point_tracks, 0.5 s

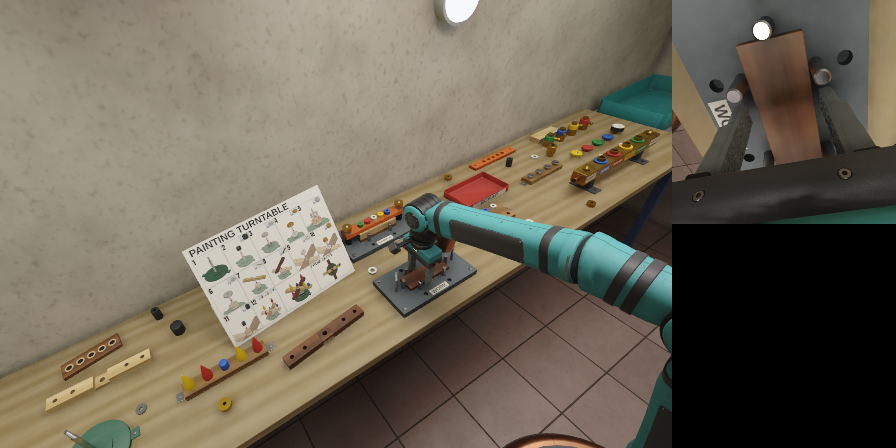R 249 142 1036, 11 76 64, -51 -51 69, 60. Base. Camera 840, -11 -76 -64
0: (421.1, 241.5, 0.959)
1: (428.6, 279.4, 1.008)
2: (410.2, 263.2, 1.063)
base: (0.000, 0.000, 0.000)

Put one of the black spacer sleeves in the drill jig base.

0: (442.9, 237.3, 0.863)
1: (450.0, 279.4, 0.912)
2: (428.5, 261.5, 0.968)
